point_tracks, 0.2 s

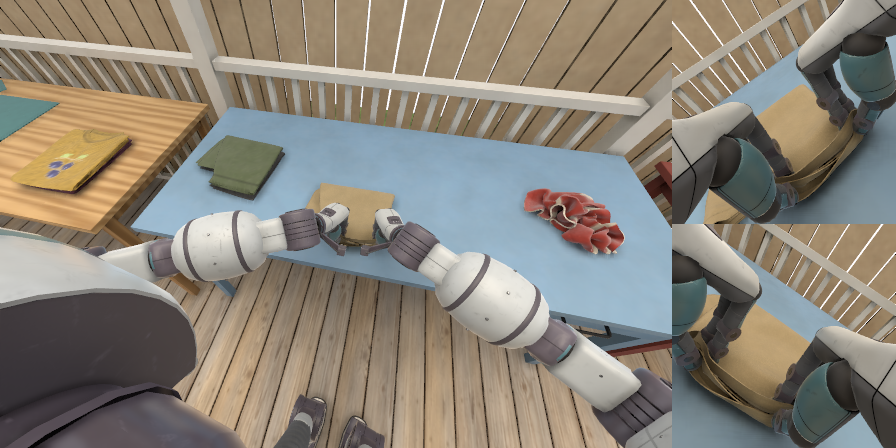R 133 44 786, -5 45 89, 1 -89 45, 0, tips 20 41 152, 31 56 153, 6 57 153. L 10 32 796, 11 49 87, -41 82 -41, 0, tips 22 -41 153, 30 -61 154, 4 -58 153. Base. Head 22 55. Camera 1508, 0 -57 -82
0: (386.7, 219.1, 0.680)
1: (377.8, 240.0, 0.782)
2: (377.4, 234.1, 0.791)
3: (0.020, 0.041, 0.152)
4: (0.031, 0.056, 0.153)
5: (0.006, 0.057, 0.153)
10: (333.9, 213.4, 0.692)
11: (336.9, 235.8, 0.792)
12: (339.5, 230.6, 0.800)
13: (0.022, -0.041, 0.153)
14: (0.030, -0.061, 0.154)
15: (0.004, -0.058, 0.153)
base: (0.000, 0.000, 0.000)
head: (0.383, 0.959)

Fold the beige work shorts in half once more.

0: (386.6, 219.7, 0.678)
1: (377.7, 240.7, 0.780)
2: (377.3, 234.8, 0.790)
3: (0.022, 0.050, 0.149)
4: (0.030, 0.057, 0.152)
5: (0.006, 0.061, 0.153)
10: (333.6, 214.0, 0.691)
11: (336.6, 236.4, 0.791)
12: (339.2, 231.1, 0.799)
13: (0.024, -0.068, 0.143)
14: (0.029, -0.047, 0.147)
15: (0.006, -0.056, 0.150)
head: (0.382, 0.959)
